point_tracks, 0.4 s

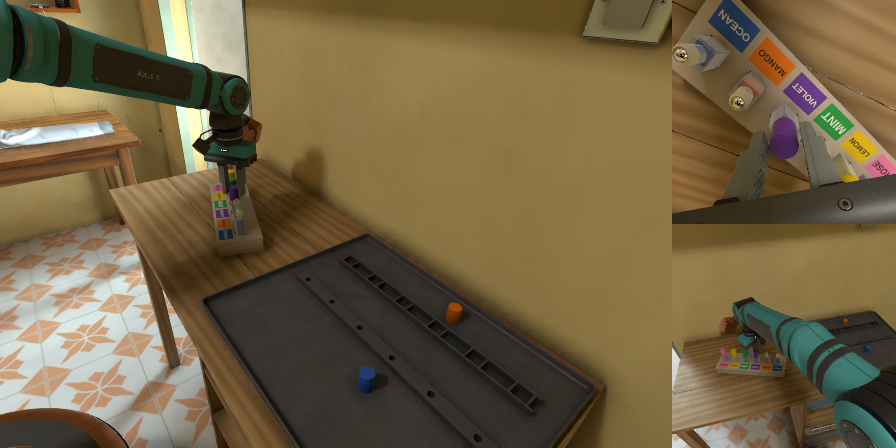R -247 -84 913, -5 86 51, -97 -16 19, 30. Camera 1278, 5 -86 -51
0: (228.1, 140.3, 0.852)
1: (242.5, 190.0, 0.908)
2: (223.5, 186.9, 0.918)

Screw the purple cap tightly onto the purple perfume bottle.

0: (228.2, 140.6, 0.852)
1: (241.5, 188.9, 0.915)
2: (224.6, 188.5, 0.912)
